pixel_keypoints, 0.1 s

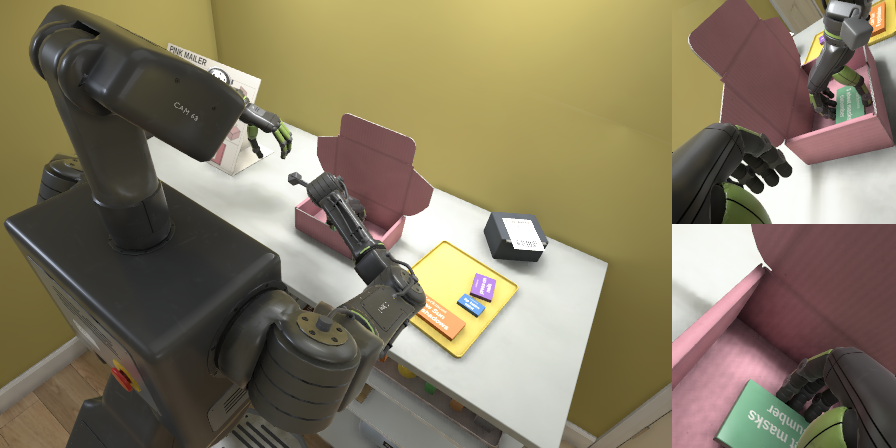R 9 8 1081, -7 74 67, 57 -53 63, 54, tips 15 10 124, 21 79 125, 4 78 125, -13 75 120, -27 74 109. L -175 -191 1089, 14 76 63, -97 -1 23, 52, tips 15 -13 124, 21 -80 125, 4 -80 125, -13 -81 122, -27 -83 109. Base. Camera 1565, 7 -74 -67

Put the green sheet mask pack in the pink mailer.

R506452502494516499511492503t500497500i500503500m500503500r500504500l500504500 L424332500424395499447393501t500500500i500500500m500500500r500500500l500500500 B500500500
